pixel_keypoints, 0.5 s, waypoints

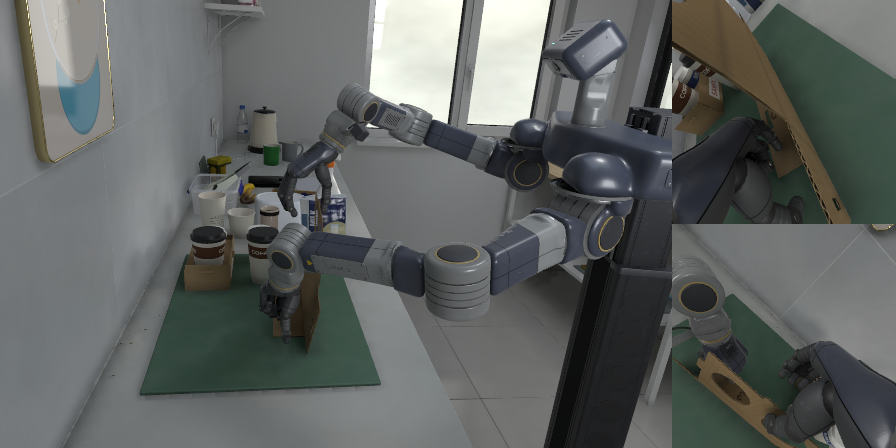R -58 -32 1072, 1 94 35, -97 10 -23, 46, tips 15 16 125, 21 78 125, 4 77 125, -12 78 122, -27 80 109. L -105 219 1051, -11 97 20, 17 22 -96, 41, tips 16 -8 118, 15 -85 118, 6 -44 74, -10 -40 66, -21 -39 59. Base. Camera 584, 6 -94 -33

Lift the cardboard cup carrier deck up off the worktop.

R529412527529496520503491518t500500500i500500501m500500500r500500500l500500500 L453579504449672498447653504t499500500i499494501m500500500r500500500l500500500 B500500500
